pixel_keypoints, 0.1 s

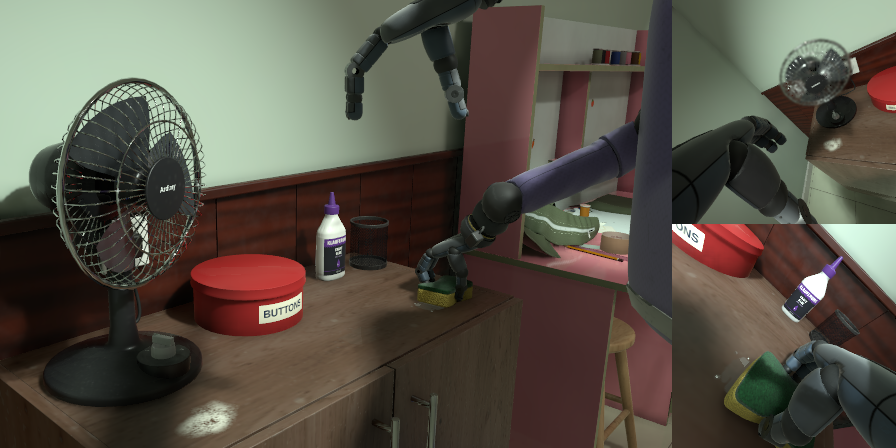R 199 120 1209, -2 97 24, -75 -17 64, 43, tips 17 7 105, 26 66 107, 7 66 107. L 69 -114 631, -2 97 24, 100 1 6, 83, tips 17 11 104, 26 -92 107, 7 -92 107. Camera 1225, 2 -97 -24

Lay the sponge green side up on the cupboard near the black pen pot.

R599505494606603498584594490t500506500i500496499m500498500 L575134500621324500517321500
